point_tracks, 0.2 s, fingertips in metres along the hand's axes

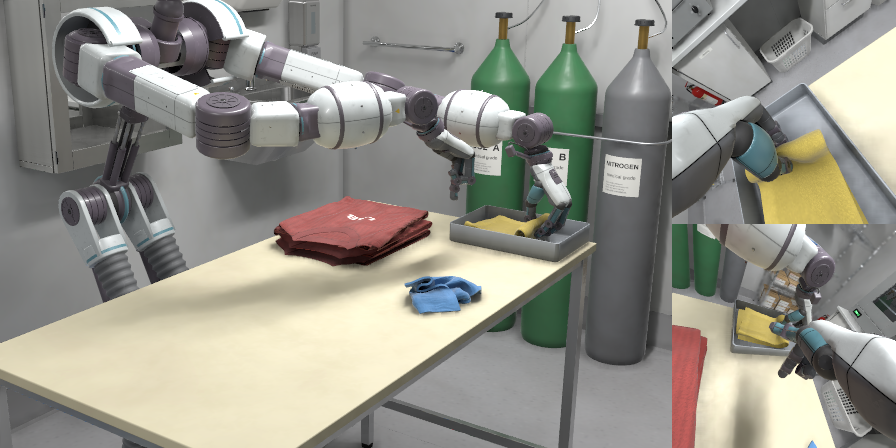R 274 -74 2280, 0 96 29, 92 -12 38, 0, tips 81 108 103, 24 68 156, 8 54 93. L 512 14 2427, -25 85 46, -76 -47 45, 7, tips 18 -38 154, 29 -65 155, 6 -65 156. Base. Camera 764, 0 -96 -29
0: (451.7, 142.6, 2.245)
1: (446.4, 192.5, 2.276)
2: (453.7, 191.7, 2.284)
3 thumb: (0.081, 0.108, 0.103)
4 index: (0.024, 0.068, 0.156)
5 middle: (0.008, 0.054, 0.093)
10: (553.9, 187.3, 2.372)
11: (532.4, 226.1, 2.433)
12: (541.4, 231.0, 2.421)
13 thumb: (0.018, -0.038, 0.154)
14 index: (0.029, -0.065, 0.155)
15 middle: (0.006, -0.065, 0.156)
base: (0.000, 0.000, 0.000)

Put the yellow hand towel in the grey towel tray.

0: (451.8, 142.7, 2.245)
1: (446.4, 192.7, 2.276)
2: (453.8, 191.8, 2.283)
3 thumb: (0.039, 0.055, 0.097)
4 index: (0.021, 0.067, 0.155)
10: (553.8, 187.2, 2.371)
11: (534.2, 227.1, 2.429)
12: (541.0, 230.6, 2.420)
13 thumb: (0.023, -0.060, 0.148)
14 index: (0.029, -0.054, 0.150)
15 middle: (0.006, -0.057, 0.152)
